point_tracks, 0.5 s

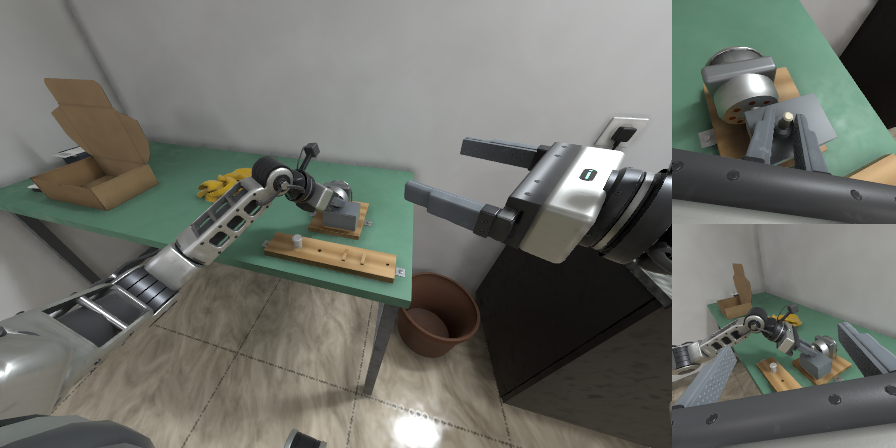R 127 -64 254, -66 -41 63, 73 -53 42, 110. L 2 -61 589, 58 14 81, 68 46 -57, 20. Camera 410, 0 -78 -62
0: (593.0, 205.2, 0.179)
1: (413.2, 194.3, 0.226)
2: (473.5, 144.9, 0.282)
10: (304.2, 187.9, 0.492)
11: (340.9, 203.0, 0.577)
12: (330.5, 197.0, 0.600)

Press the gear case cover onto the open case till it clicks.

0: (592.5, 204.5, 0.179)
1: (412.9, 193.8, 0.227)
2: (473.2, 144.6, 0.282)
10: (304.0, 187.8, 0.492)
11: (342.9, 203.9, 0.573)
12: (328.6, 195.6, 0.604)
